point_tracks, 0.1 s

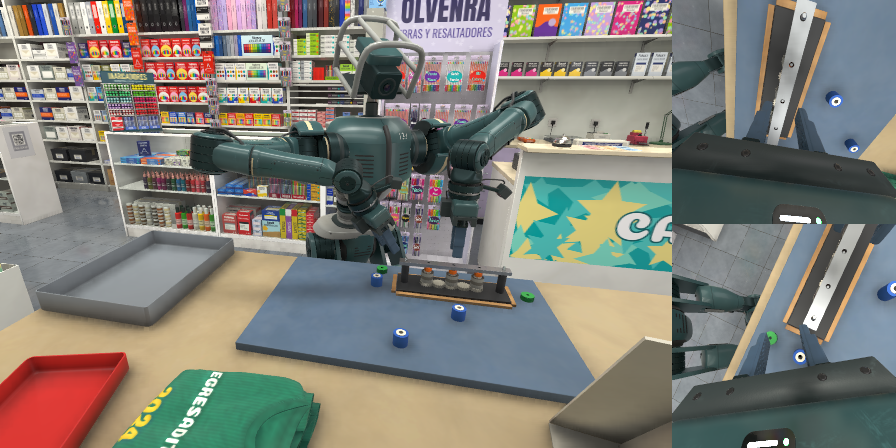R 127 49 845, 48 72 49, 41 31 -86, 42. L 272 55 786, 0 94 35, -21 35 -91, 34. Base. Camera 454, 1 -94 -35
0: (365.5, 206.0, 0.786)
1: (380.5, 238.5, 0.872)
2: (394.2, 247.8, 0.819)
10: (462.6, 196.0, 0.743)
11: (456.8, 252.3, 0.761)
12: (454.2, 242.5, 0.811)
base: (0.000, 0.000, 0.000)

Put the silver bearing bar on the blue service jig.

0: (360.2, 208.0, 0.797)
1: (388.7, 239.5, 0.861)
2: (394.0, 249.9, 0.802)
10: (462.5, 196.0, 0.744)
11: (456.7, 252.2, 0.762)
12: (454.0, 242.4, 0.811)
